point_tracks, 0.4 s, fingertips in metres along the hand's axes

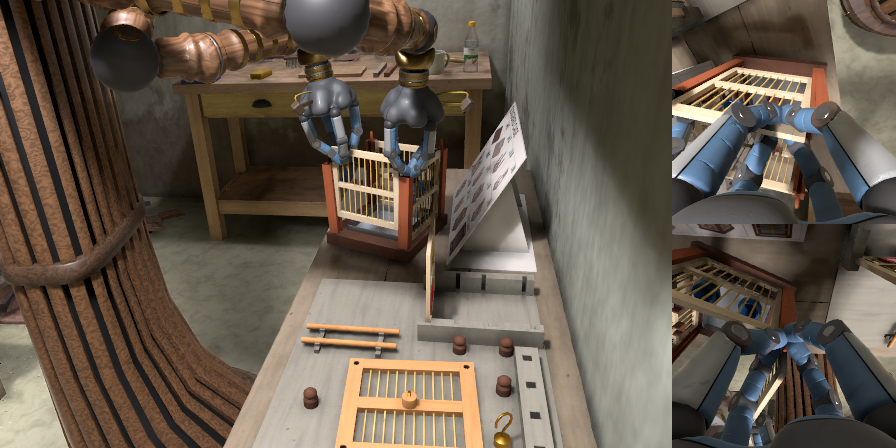R 156 -120 1239, 1 88 48, -82 28 -50, 0, tips 0 -7 175, 13 -1 178, 6 11 173, -19 0 179. L 12 -150 1313, 25 91 32, -94 31 -15, 0, tips 0 5 177, 5 -2 176, -1 -9 177, -9 -8 174. Camera 673, -7 -90 -44
0: (410.8, 112.6, 1.182)
1: (411.4, 165.9, 1.244)
2: (404.4, 168.1, 1.234)
3 thumb: (0.000, -0.007, 0.175)
4 index: (0.013, -0.001, 0.178)
5 middle: (0.006, 0.011, 0.173)
6 ring: (-0.019, 0.000, 0.179)
10: (326.9, 104.8, 1.274)
11: (336.3, 157.9, 1.312)
12: (344.6, 155.3, 1.315)
13 thumb: (0.000, 0.005, 0.177)
14 index: (0.005, -0.002, 0.176)
15 middle: (-0.001, -0.009, 0.177)
16 ring: (-0.009, -0.008, 0.174)

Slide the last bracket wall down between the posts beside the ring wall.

0: (410.9, 112.3, 1.182)
1: (416.5, 164.3, 1.251)
2: (399.6, 169.5, 1.227)
3 thumb: (0.000, -0.022, 0.178)
4 index: (0.023, 0.001, 0.179)
5 middle: (-0.002, 0.024, 0.179)
6 ring: (-0.021, 0.000, 0.179)
10: (326.4, 104.2, 1.274)
11: (336.0, 157.4, 1.311)
12: (344.3, 154.8, 1.314)
13 thumb: (0.000, -0.023, 0.154)
14 index: (-0.032, 0.000, 0.142)
15 middle: (0.000, 0.030, 0.144)
16 ring: (0.023, 0.001, 0.145)
